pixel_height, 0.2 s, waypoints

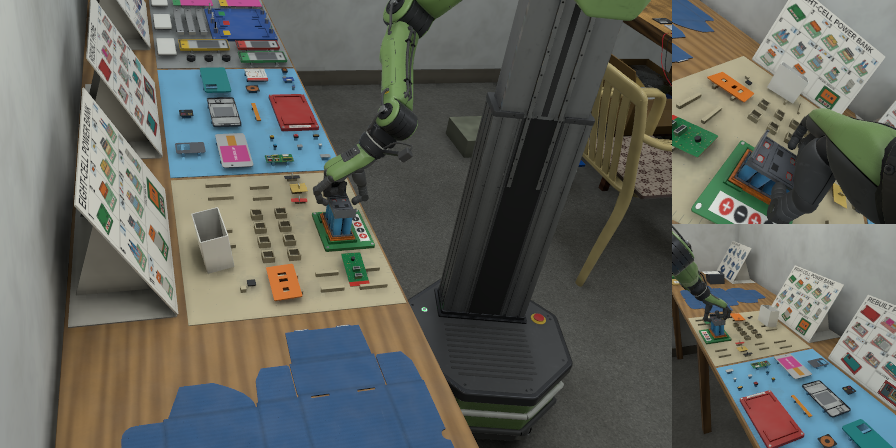R 94 851 1240, -1 100 -2, -97 -1 -24, 32, tips 15 14 109, 15 79 110, 6 43 70, -10 41 62. Base. Camera 922, 6 59 81, 99 -10 0

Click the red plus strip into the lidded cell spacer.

R337195091500500504501t500502499i500498499m500501504r500500504 B500500500
